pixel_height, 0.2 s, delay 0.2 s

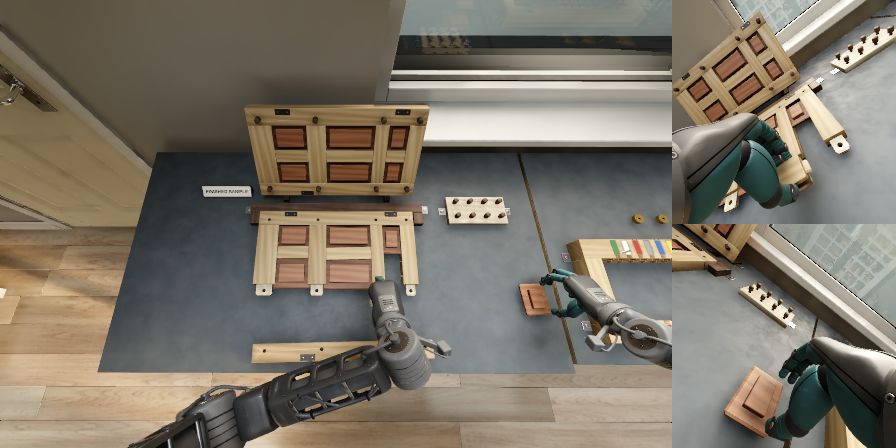R 542 737 91, 0 100 0, -5 0 100, 56, tips 15 12 124, 24 82 125, 6 82 125, -10 40 66. L 115 711 78, -1 100 4, 10 4 -99, 29, tips 15 -23 124, 24 -67 125, 6 -67 125, -10 -43 56. Base. Head 0 69. Camera 785, 0 93 36, 100 0 0

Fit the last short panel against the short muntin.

R551295048500500500499t501500500i500500500m500500500r500500500 L397303036500511499485t501486497i499508498m500506498r500500500 B500500500 E500500
